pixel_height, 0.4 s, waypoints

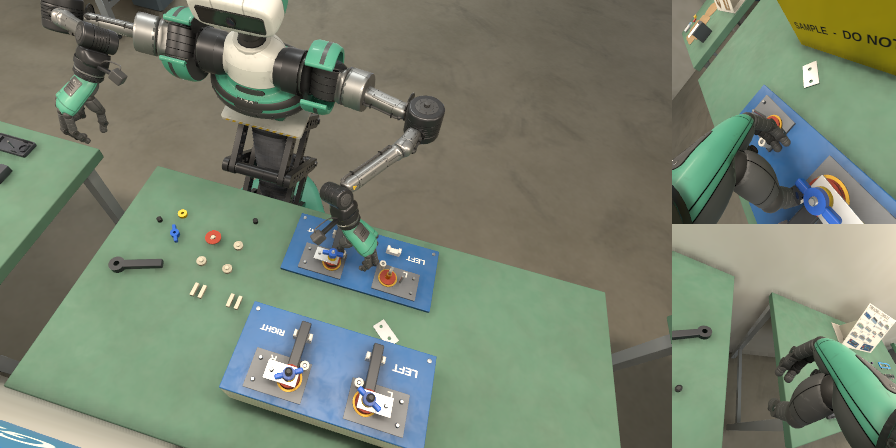R -529 728 679, -1 100 -1, -71 -1 -70, 29, tips 15 25 125, 24 69 126, 6 68 125, -10 40 66, -21 39 60. L 121 918 462, -10 99 7, -85 -12 51, 53, tips 14 -12 124, 24 -79 125, 7 -79 125, -10 -40 66, -21 -39 59. Base. Camera 990, 7 85 52, 100 -8 0

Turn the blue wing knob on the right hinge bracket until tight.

R092132261500500500499t500500500i500500500m500500500r500500500l500500500 L340267071500500500496t500496500i500499500m500500500r500500500l500500500 B500500500
